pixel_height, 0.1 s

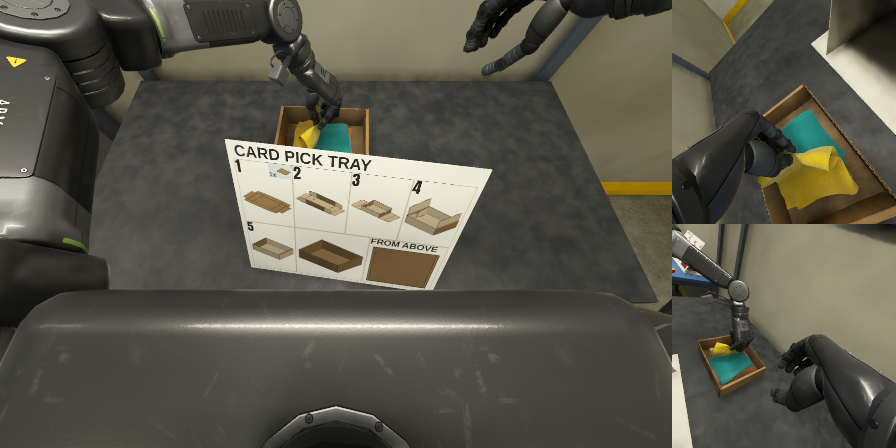R 222 239 379, -35 93 9, -49 -26 83, 30, tips 15 24 124, 21 69 125, 4 69 125, -13 70 121, -28 72 109. L -40 461 471, -19 98 0, -98 -19 6, 0, tips 13 -39 125, 24 -49 125, 4 -52 126, -13 -47 122, -28 -49 110. Base. Head 0 66. Camera 572, 0 92 39, 100 0 0

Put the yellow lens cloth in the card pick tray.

R482053333t500500500i500499500m500500500r500500500l500500500 L325125098501500502500t504477490i495513495m501506496r500499500l500500500 B500500500
